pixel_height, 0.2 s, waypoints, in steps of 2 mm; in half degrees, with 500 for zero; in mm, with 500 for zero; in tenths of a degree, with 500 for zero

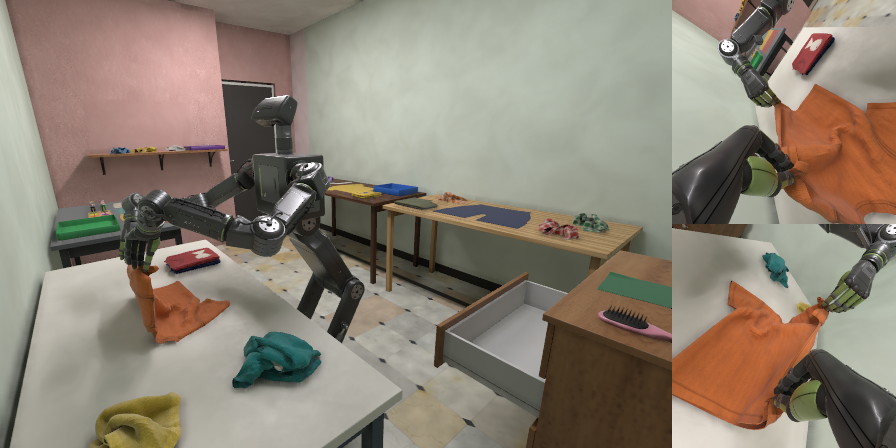R -739 437 1112, -21 96 -17, 61 0 -79, 0, tips 16 40 125, 21 52 126, 5 49 126, -13 47 121, -28 49 110. L -564 366 889, -21 96 -17, 61 -1 -79, 0, tips 14 -38 125, 21 -52 126, 5 -53 127, -13 -47 121, -28 -49 110. Base. Camera 1370, -1 27 96, 100 2 0

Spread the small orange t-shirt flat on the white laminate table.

R133261465500500500500t505540478i498477489m500488493r500500500l500500500 L143266501501499499500t506457476i498523488m500515492r500500500l500499500
